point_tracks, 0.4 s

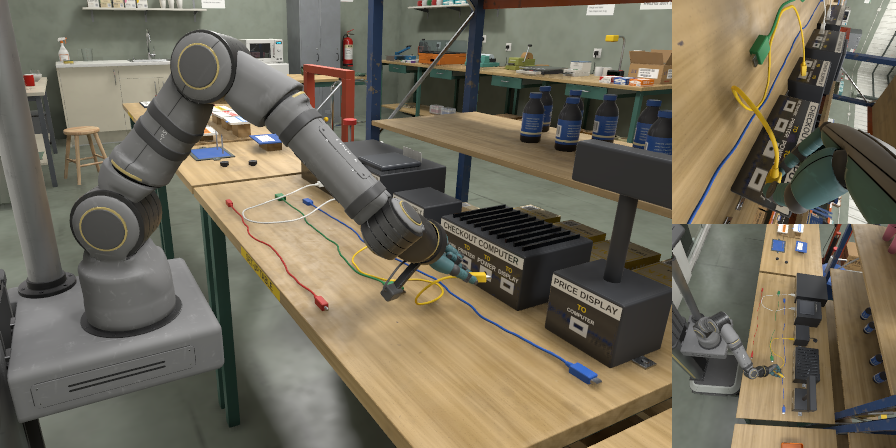R 209 80 831, 79 55 26, -4 -38 93, 3, tips 13 27 104, 13 47 106, 5 38 52. Base. Camera 444, 0 -94 -35
0: (410.1, 231.8, 0.801)
1: (469.7, 277.0, 0.821)
2: (465.8, 270.3, 0.842)
3: (0.013, 0.027, 0.104)
4: (0.013, 0.047, 0.106)
5: (0.005, 0.038, 0.052)
base: (0.000, 0.000, 0.000)

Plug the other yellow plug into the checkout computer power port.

0: (413.2, 237.0, 0.830)
1: (461.5, 270.0, 0.886)
2: (454.2, 265.2, 0.903)
3: (0.015, 0.036, 0.102)
4: (0.015, 0.038, 0.103)
